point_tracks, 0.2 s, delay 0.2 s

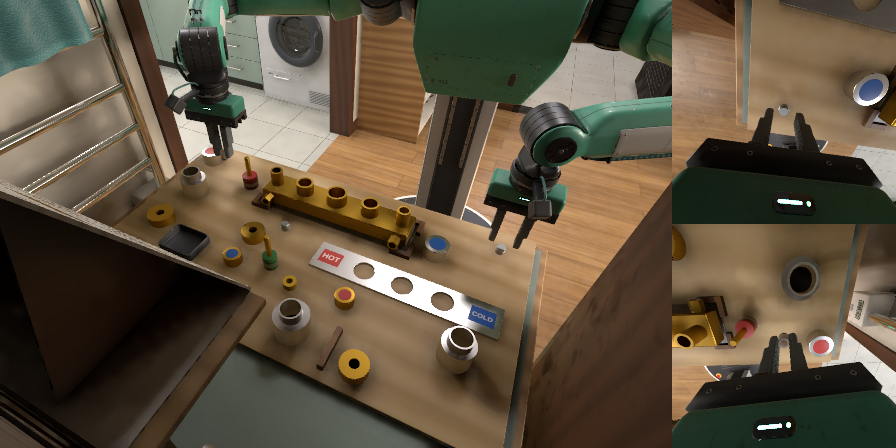R -240 -158 844, -2 73 68, -95 -22 21, 15. L 303 23 706, -1 72 70, -90 -31 31, 31. Camera 560, 1 -72 -70
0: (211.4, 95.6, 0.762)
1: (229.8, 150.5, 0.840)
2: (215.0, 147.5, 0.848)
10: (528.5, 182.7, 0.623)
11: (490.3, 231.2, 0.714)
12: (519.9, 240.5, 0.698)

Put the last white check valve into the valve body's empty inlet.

0: (243.5, 84.2, 0.704)
1: (258.5, 144.1, 0.783)
2: (245.5, 141.6, 0.789)
10: (528.5, 183.1, 0.623)
11: (490.2, 231.5, 0.714)
12: (519.9, 240.8, 0.698)
